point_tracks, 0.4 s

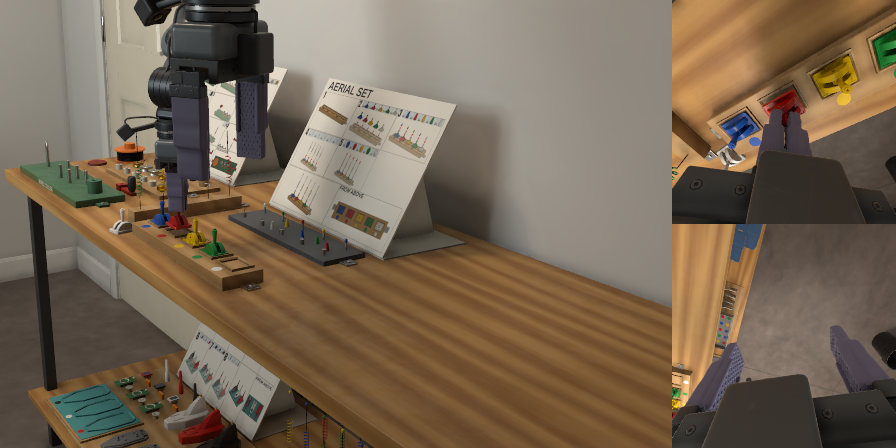R -105 -65 799, -2 96 29, -40 26 -88, 94. L -285 -36 1532, -2 96 28, -10 28 -96, 7. Base. Camera 1268, 2 -96 -29
0: (220.3, 23.4, 0.764)
1: (252.2, 143.7, 0.849)
2: (189.7, 166.1, 0.748)
10: (174.5, 137.2, 1.498)
11: (174.8, 204.8, 1.520)
12: (178.9, 201.0, 1.545)
base: (0.000, 0.000, 0.000)

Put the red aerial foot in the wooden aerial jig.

0: (220.3, 23.4, 0.764)
1: (252.3, 143.7, 0.849)
2: (189.8, 166.1, 0.748)
10: (174.5, 144.5, 1.503)
11: (175.4, 211.3, 1.527)
12: (178.4, 208.3, 1.546)
